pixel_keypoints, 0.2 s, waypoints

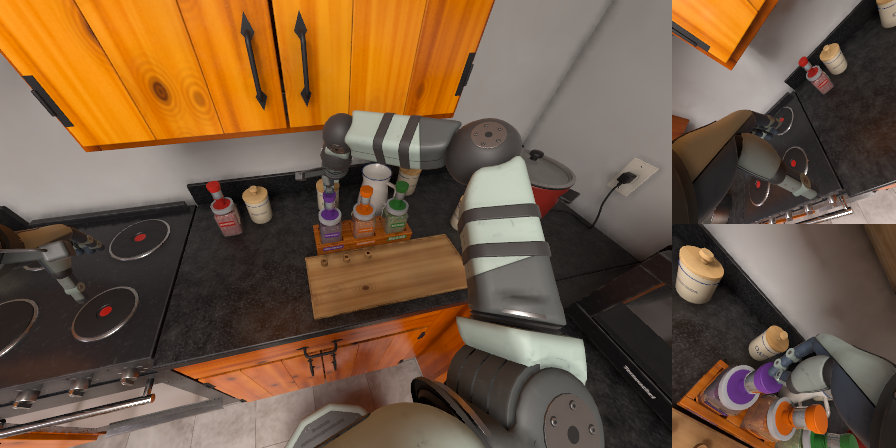R -21 -97 684, -1 68 73, -10 -73 68, 0, tips 12 41 102, 19 38 103, 4 39 103, -8 36 47. L -389 72 368, 0 69 73, 43 66 -62, 81, tips 13 10 103, 18 -89 104, 3 -89 105, -11 -90 102. Base. Camera 668, 0 -68 -73

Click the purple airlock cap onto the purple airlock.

R493387455494448460494442461t502508497i499498499m501497498r500499501 L177486498246607499260532499 B500500500
